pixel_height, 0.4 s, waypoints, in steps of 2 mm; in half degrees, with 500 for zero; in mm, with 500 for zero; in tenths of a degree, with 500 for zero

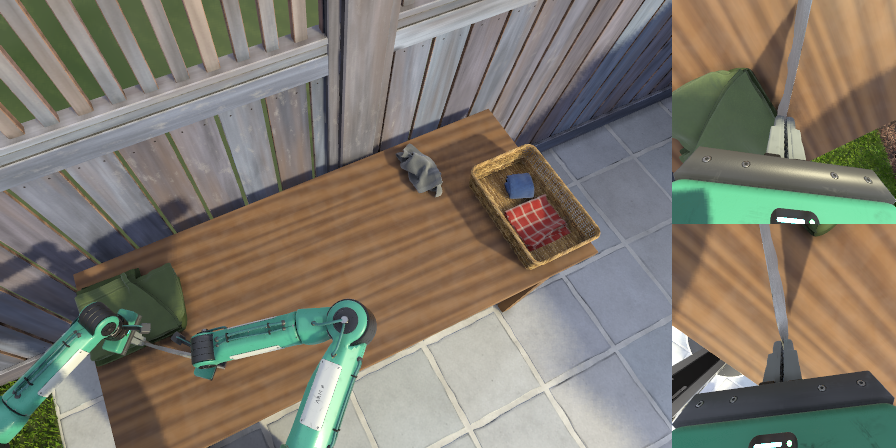R -336 1376 224, -14 99 3, 25 1 97, 2. L -556 1376 283, 13 99 -4, -24 0 -97, 2. Base. Camera 2326, 1 90 43, 100 -1 0

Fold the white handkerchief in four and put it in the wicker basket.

R211370466506500495501 L138349466509500501500 B500500500
